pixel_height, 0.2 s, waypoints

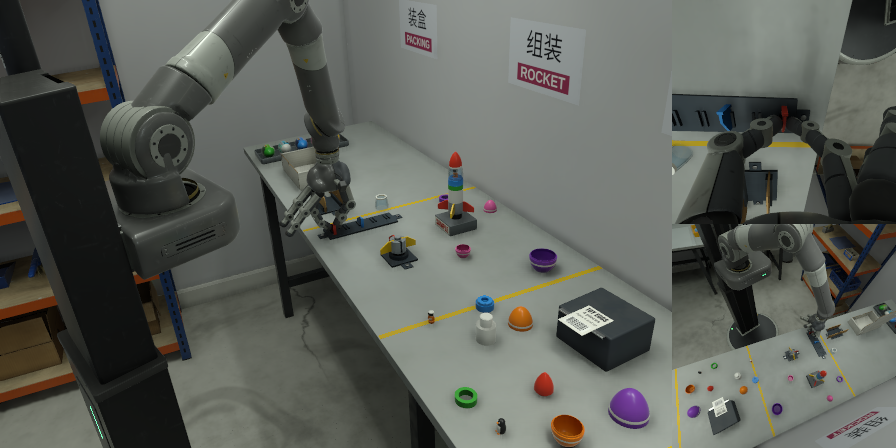R -80 706 1388, -3 100 -1, -94 -4 -34, 4, tips 0 -15 176, 30 125 157, 0 12 178, -30 125 157. Camera 742, -4 46 89, 100 10 0

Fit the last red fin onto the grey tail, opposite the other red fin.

R331221036500500500496t500505500i500500500m500495500r500500500
